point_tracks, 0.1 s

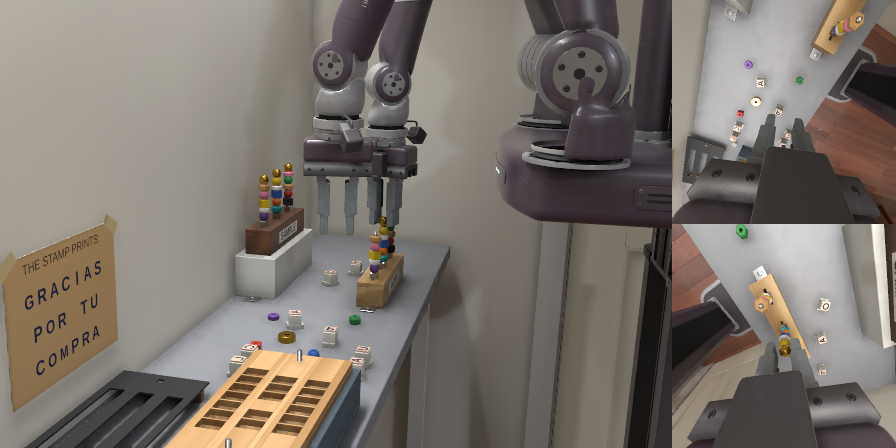R 81 -11 1327, -1 97 24, -86 -13 49, 22. L 1 0 1122, -2 97 24, 100 1 1, 26. Base. Camera 424, 2 -97 -23
0: (385.2, 145.5, 1.299)
1: (394.3, 217.9, 1.317)
2: (372.1, 214.8, 1.338)
10: (337.3, 139.4, 1.094)
11: (351.8, 223.5, 1.123)
12: (319.8, 223.1, 1.122)
base: (0.000, 0.000, 0.000)

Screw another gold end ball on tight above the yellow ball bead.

0: (385.4, 145.9, 1.300)
1: (395.7, 216.9, 1.328)
2: (370.8, 216.4, 1.329)
10: (337.4, 139.4, 1.094)
11: (351.9, 223.5, 1.123)
12: (319.9, 223.1, 1.122)
